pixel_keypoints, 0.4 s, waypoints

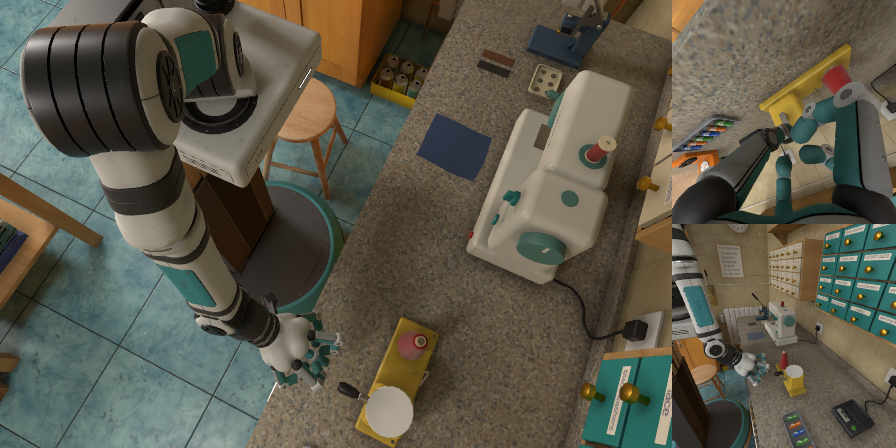R -26 260 848, 60 52 61, 67 8 -74, 20, tips 0 6 143, 23 -7 110, 15 20 110, -14 19 110, -24 -7 110. Camera 1013, 0 -33 -94

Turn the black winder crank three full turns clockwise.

R448671500484701497497709502t500494504i503499497m501502498r498503498l498499499
